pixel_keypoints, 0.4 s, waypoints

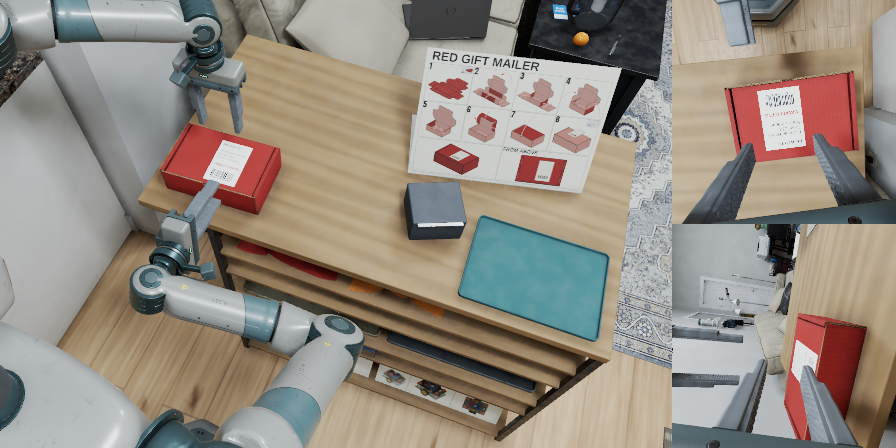R -255 -60 1201, 29 -68 67, -9 68 73, 40. L -244 -218 1228, -2 53 85, -95 -26 14, 70. Base. Camera 2003, 3 -52 -85

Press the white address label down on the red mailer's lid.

R350515500376440500378471500 L377283499366337499405352499 B500500500
